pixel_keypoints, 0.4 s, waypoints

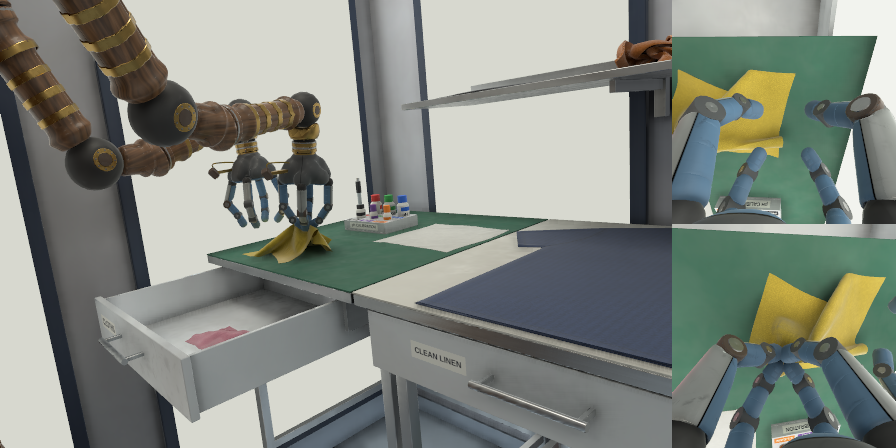R -75 0 1248, 0 95 30, 9 -30 95, 6, tips 0 -15 175, 9 -4 173, 0 11 174, -12 -1 174. L -208 -15 1357, 16 97 16, -98 14 13, 76, tips 0 48 179, 47 0 179, 0 -48 179, -47 0 179. Base. Camera 1083, -11 -98 -17

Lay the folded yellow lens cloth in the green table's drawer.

R468429498469500501470496495t500514491i480504486m500478485r523501485 L417425501410493501441487501t500500500i500500500m500500500r500500500 B500500500
